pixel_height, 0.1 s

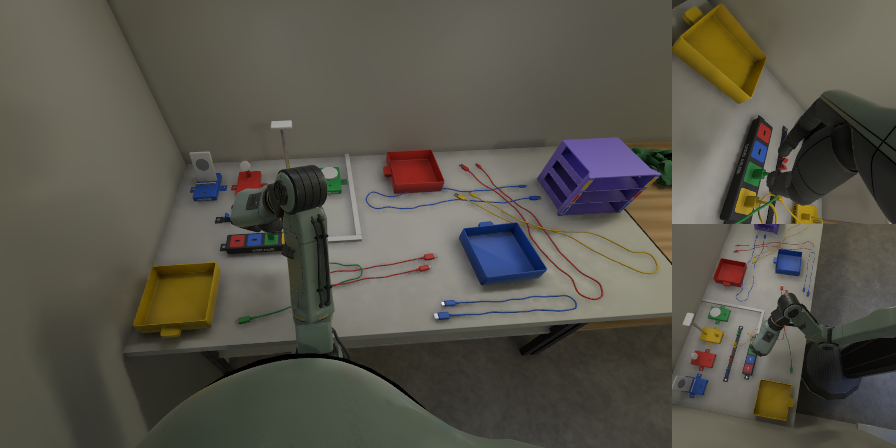R -167 582 454, 6 93 37, -98 0 17, 12, tips 20 34 148, 21 78 150, 8 53 90, -13 48 80. Base. Head -17 52. Camera 721, 0 78 63, 100 0 0

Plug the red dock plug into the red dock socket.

R264227136500500500499t500500500i500500500m500500500r500500500 B499500500 E501500
